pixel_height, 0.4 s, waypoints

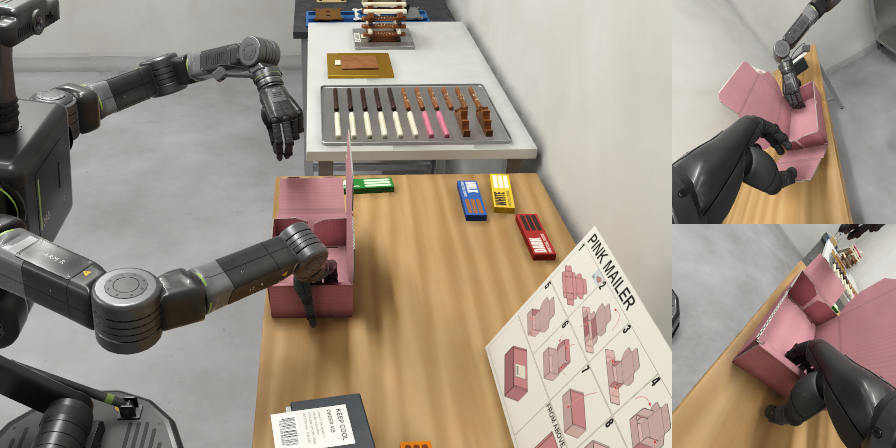R -43 876 1082, 14 99 -4, 1 4 100, 66, tips 15 6 124, 21 87 125, 4 87 125, -13 88 121, -28 90 109. L -122 712 1418, 9 99 -14, -41 16 90, 26, tips 15 -26 124, 24 -68 125, 7 -67 125, -10 -40 66, -22 -39 59. Base. Camera 896, 0 54 84, 100 0 0

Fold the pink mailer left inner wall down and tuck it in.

R312310009497500500503t500500500i500506500m500500500r500500500l500500500 L273137182498483499501t500500500i500500500m500500500r500500500l501500500
